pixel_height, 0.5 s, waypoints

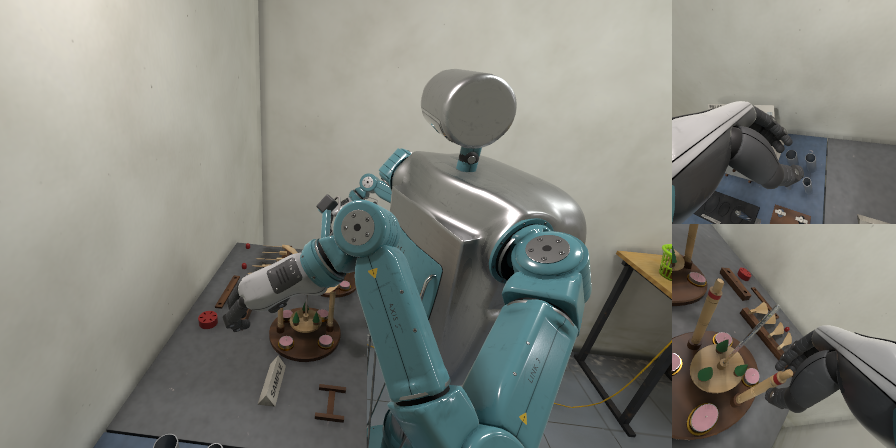R 48 610 1176, -4 100 0, -99 -4 -13, 27, tips 15 25 124, 21 68 126, 4 68 126. L -91 356 410, -25 88 40, 85 0 53, 31, tips 15 -23 125, 22 -69 125, 4 -70 125. Base. Camera 784, 3 44 90, 100 -7 0

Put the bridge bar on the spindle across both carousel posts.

R337224202500500500499t500500500i500500500m500500500 L257310428500500500501t500501500i500499500 B500500500
